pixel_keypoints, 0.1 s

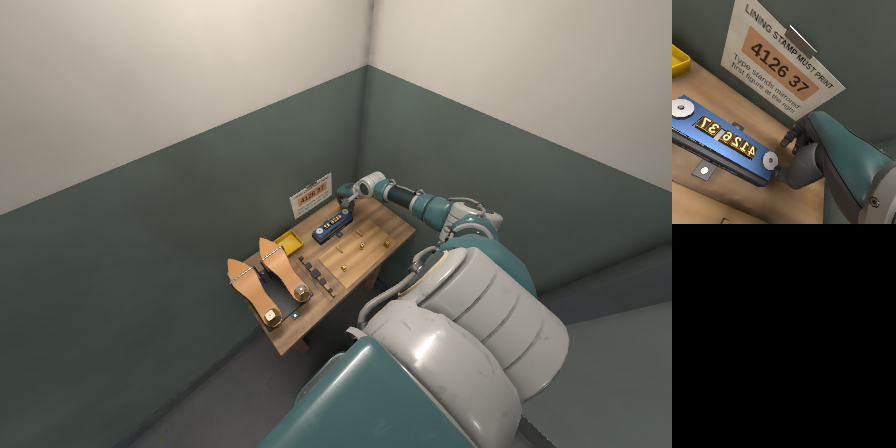R 37 -70 920, 0 57 82, -67 -61 42, 18, tips 12 23 125, 15 70 126, 6 43 74, -10 40 66, -21 39 59. Base. Head -42 55. Camera 1581, 0 -57 -82

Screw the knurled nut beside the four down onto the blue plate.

R507445492508479496504473490t503501499i500499500m500500500r500500500l501500499 B500500500
